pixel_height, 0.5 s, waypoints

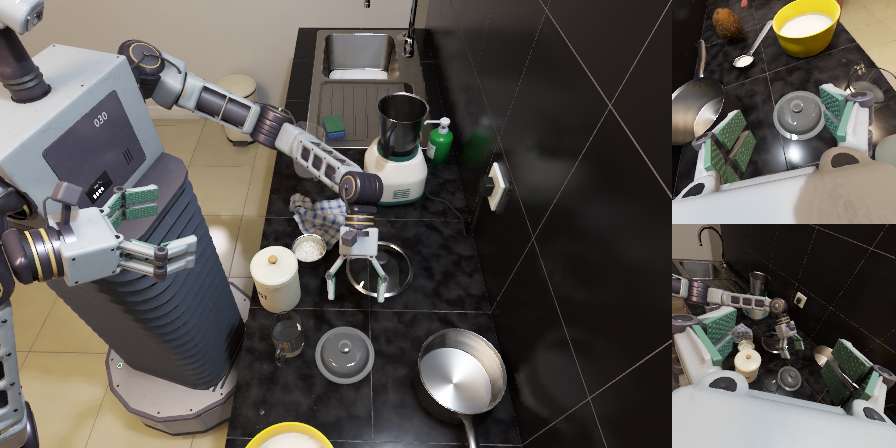R -235 462 386, 72 36 59, 63 -1 -77, 112. L 38 796 463, -5 65 -76, -100 -1 6, 92. Camera 959, 0 77 64, 100 1 0

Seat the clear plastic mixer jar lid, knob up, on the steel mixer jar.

R174223497500500500500 L346315121501504499495
